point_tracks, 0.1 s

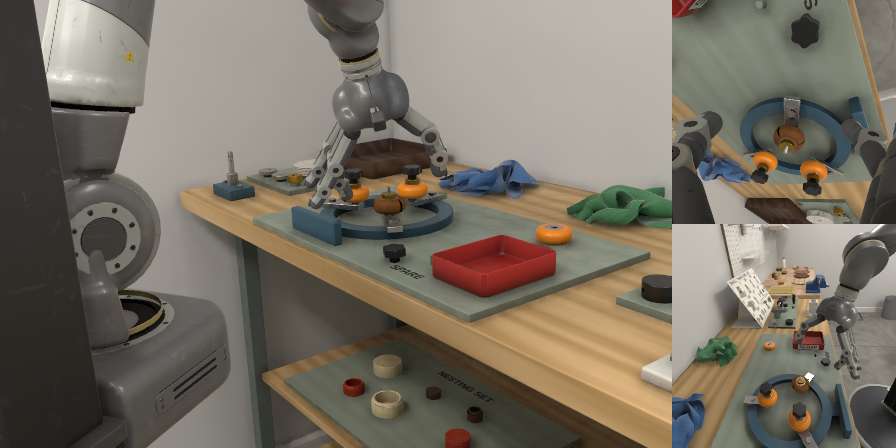R 84 -74 1159, 26 82 52, -97 25 9, 126, tips 0 -77 176, 30 119 162, 0 72 178, -30 124 157. Base. Camera 390, -6 -96 -28
0: (370.9, 106.4, 1.097)
1: (434.3, 163.7, 1.152)
2: (343.5, 187.1, 1.165)
3: (0.000, -0.077, 0.176)
4: (0.030, 0.119, 0.162)
5: (0.000, 0.072, 0.178)
6: (-0.030, 0.124, 0.157)
base: (0.000, 0.000, 0.000)

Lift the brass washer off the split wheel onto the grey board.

0: (371.6, 105.8, 1.101)
1: (429.7, 164.7, 1.157)
2: (348.3, 184.9, 1.169)
3: (0.000, -0.071, 0.176)
4: (0.030, 0.124, 0.156)
5: (0.000, 0.061, 0.178)
